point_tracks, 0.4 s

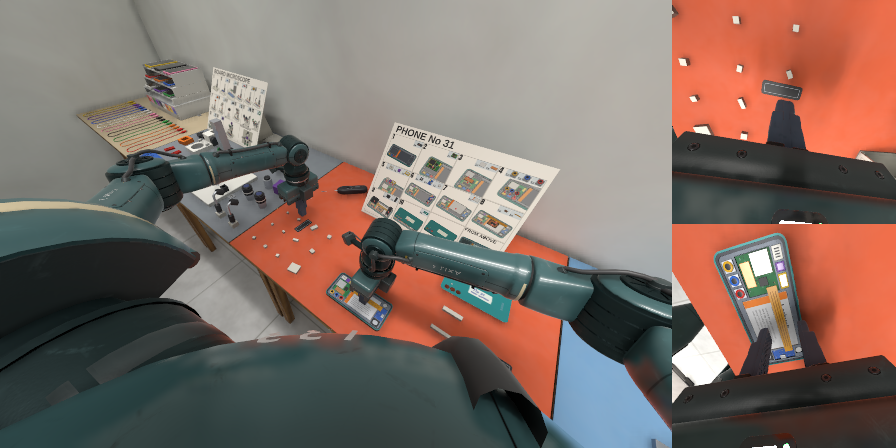R 79 169 554, -1 68 74, 62 -57 54, 33. L -107 -40 713, 0 68 73, 71 -51 49, 0. Base. Head 28 47. Camera 558, 0 -68 -73
0: (374.1, 265.4, 0.466)
1: (361.2, 300.1, 0.539)
2: (373.0, 284.0, 0.568)
10: (296.6, 179.0, 0.625)
11: (303.7, 208.9, 0.717)
12: (298.7, 212.0, 0.708)
base: (0.000, 0.000, 0.000)
head: (0.494, 0.820)

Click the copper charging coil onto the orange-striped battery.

0: (395.1, 278.4, 0.430)
1: (372.7, 314.4, 0.502)
2: (395.3, 294.6, 0.534)
10: (296.6, 179.1, 0.625)
11: (303.6, 209.0, 0.718)
12: (298.7, 212.0, 0.708)
